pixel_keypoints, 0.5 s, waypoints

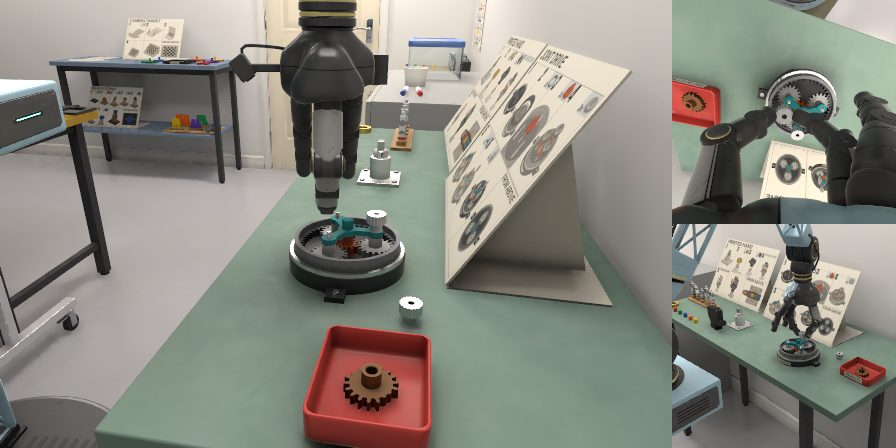R -11 -42 571, -1 92 40, -3 -40 92, 18, tips 0 -22 175, 30 99 174, 0 20 177, -30 95 176. Camera 313, 1 -92 -40

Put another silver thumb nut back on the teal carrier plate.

R499279580505427595492421558t500522491i500496501m500466483r500501500
